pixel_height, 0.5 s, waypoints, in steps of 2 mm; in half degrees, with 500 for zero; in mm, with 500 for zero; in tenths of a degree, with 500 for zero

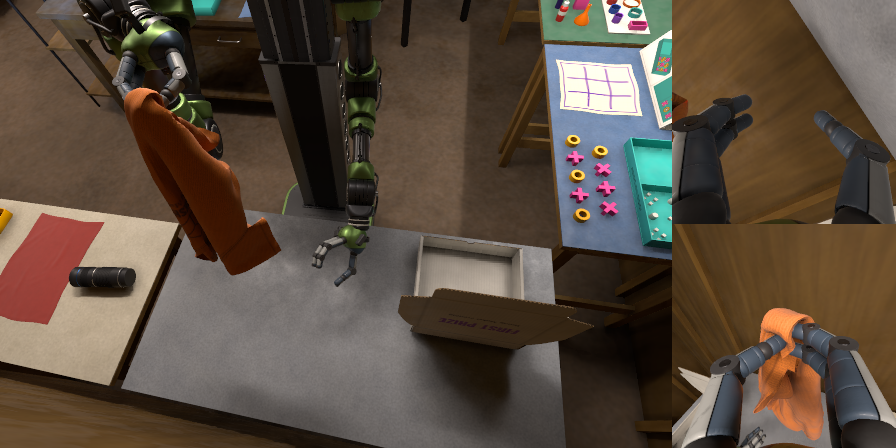R -292 368 400, 17 12 -98, -98 2 -17, 0, tips 0 -5 141, 12 9 145, -12 7 144. L -103 949 364, -59 7 -80, 55 76 -34, 68, tips 0 43 145, 12 -43 146, -12 -43 146. Base. Camera 1943, -8 88 47, 100 9 0

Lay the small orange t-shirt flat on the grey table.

R156079805493486499500t500517490i500483492m500485493 L311280519465501512496t500498500i500501500m500501500 B500500500
